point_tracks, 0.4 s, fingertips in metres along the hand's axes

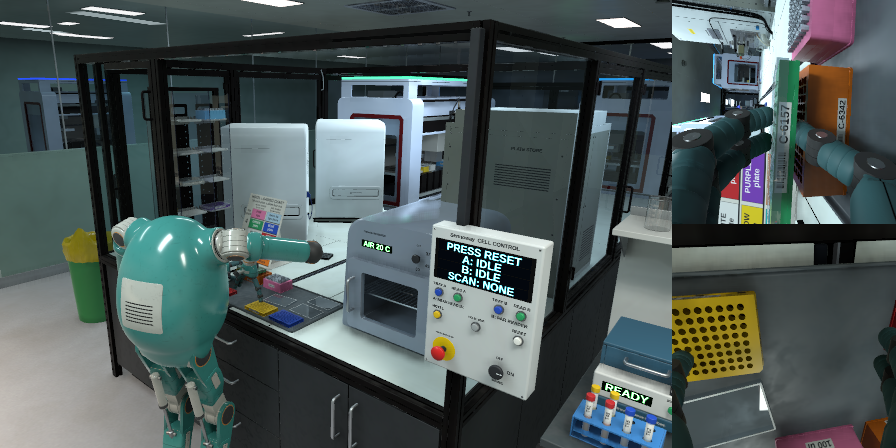R -388 304 2201, -10 92 38, -75 -32 57, 126, tips 0 -80 143, 12 79 144, -12 79 144. L -440 229 2434, 87 3 49, -12 98 15, 11, tips 0 14 145, 12 -14 146, -12 -15 147. Base. Camera 938, 1 -96 -26
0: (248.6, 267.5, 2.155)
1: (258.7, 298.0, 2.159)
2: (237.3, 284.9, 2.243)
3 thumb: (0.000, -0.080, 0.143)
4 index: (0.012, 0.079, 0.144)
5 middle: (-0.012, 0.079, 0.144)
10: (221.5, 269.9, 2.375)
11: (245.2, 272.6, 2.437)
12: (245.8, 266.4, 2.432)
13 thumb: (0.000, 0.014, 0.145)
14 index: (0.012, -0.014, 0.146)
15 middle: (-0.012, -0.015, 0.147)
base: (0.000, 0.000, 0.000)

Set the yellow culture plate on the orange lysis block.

0: (253.2, 263.0, 2.128)
1: (264.8, 293.6, 2.126)
2: (242.8, 282.5, 2.213)
10: (219.0, 258.5, 2.330)
11: (240.7, 258.1, 2.414)
12: (240.9, 254.1, 2.411)
13 thumb: (0.000, -0.004, 0.136)
14 index: (0.012, 0.000, 0.141)
15 middle: (-0.012, 0.001, 0.141)
